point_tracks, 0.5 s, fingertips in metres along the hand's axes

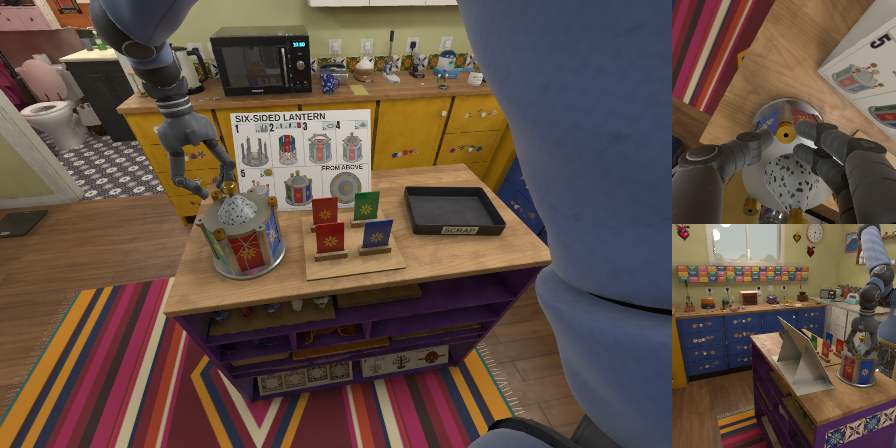R -306 -90 645, 8 77 64, 77 -46 45, 23, tips 0 -23 177, 15 22 178, -15 22 178. Camera 555, 0 -73 -68
0: (189.9, 139.5, 0.569)
1: (202.4, 190.1, 0.636)
2: (219.4, 183.3, 0.655)
3 thumb: (0.000, -0.023, 0.177)
4 index: (0.015, 0.022, 0.178)
5 middle: (-0.015, 0.022, 0.178)

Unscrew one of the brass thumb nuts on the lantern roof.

0: (189.1, 137.7, 0.569)
1: (203.9, 183.6, 0.654)
2: (218.0, 186.3, 0.637)
3 thumb: (0.000, -0.025, 0.177)
4 index: (0.015, 0.024, 0.178)
5 middle: (-0.015, 0.023, 0.178)
